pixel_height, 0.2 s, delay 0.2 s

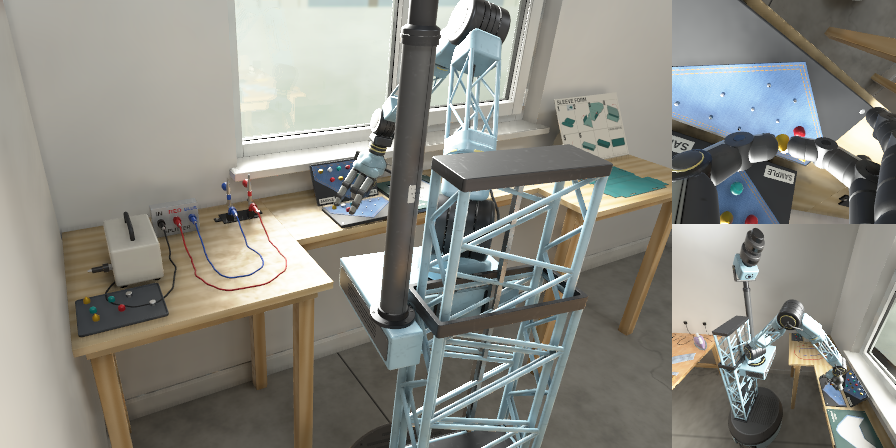R 100 716 1595, -27 96 2, -49 -12 -86, 8, tips 0 -18 158, 30 95 176, 0 14 160, -30 95 176. Base. Camera 773, 1 46 89, 100 -3 0

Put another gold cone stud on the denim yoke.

R358198055500500500492t500505498i500500500m500492496r500500500 B500500500
